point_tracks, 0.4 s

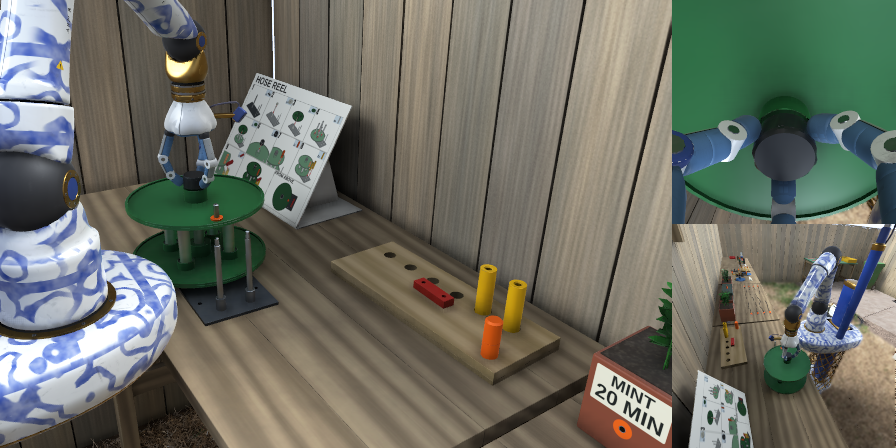R -266 -89 1177, -3 90 43, -22 41 -89, 38, tips 0 -26 147, 23 13 147, -24 14 147. Base. Camera 613, 2 -91 -42
0: (189.0, 113.5, 1.126)
1: (199.9, 170.7, 1.203)
2: (187.1, 181.3, 1.152)
3: (0.000, -0.026, 0.147)
4: (0.023, 0.013, 0.147)
5: (-0.024, 0.014, 0.147)
base: (0.000, 0.000, 0.000)

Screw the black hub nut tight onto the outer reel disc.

0: (189.0, 112.7, 1.126)
1: (201.3, 168.8, 1.208)
2: (185.6, 181.8, 1.145)
3: (0.000, -0.034, 0.146)
4: (0.029, 0.017, 0.147)
5: (-0.031, 0.017, 0.146)
